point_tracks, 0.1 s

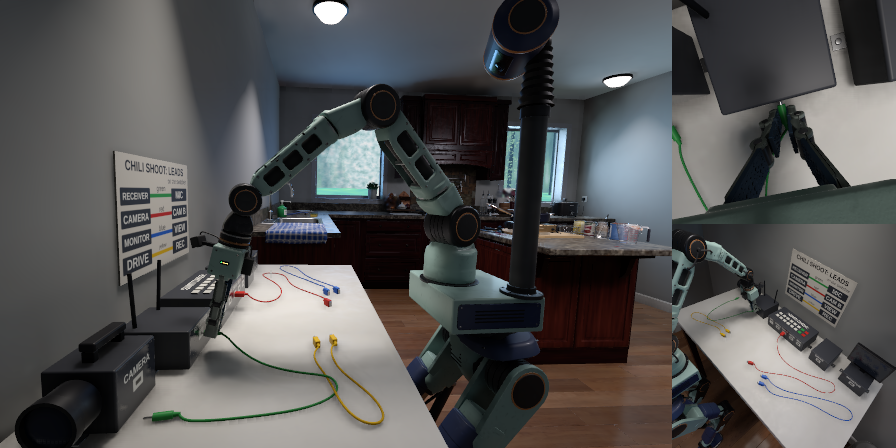R -262 218 712, -26 96 8, -7 -10 99, 11. Base. Camera 352, 2 -100 -10
0: (225.8, 271.6, 0.703)
1: (210.6, 327.8, 0.697)
2: (214.7, 322.0, 0.727)
base: (0.000, 0.000, 0.000)

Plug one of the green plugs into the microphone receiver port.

0: (221.7, 272.2, 0.703)
1: (206.0, 327.8, 0.699)
2: (209.7, 322.9, 0.724)
